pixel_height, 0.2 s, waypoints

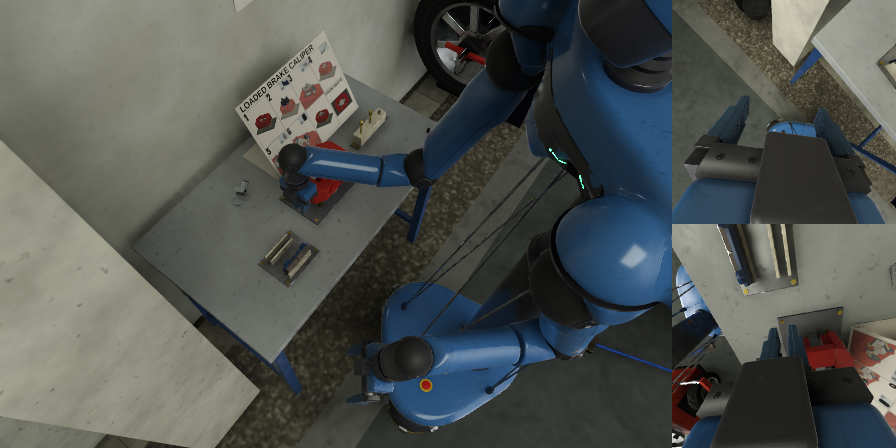R -120 1133 680, 1 100 0, -79 1 61, 15. L 21 1071 193, -48 88 1, 2 0 100, 94. Base. Camera 1274, -2 88 48, 100 2 0

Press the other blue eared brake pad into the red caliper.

R297221132500500501500 L353375203500500500500 B500500500
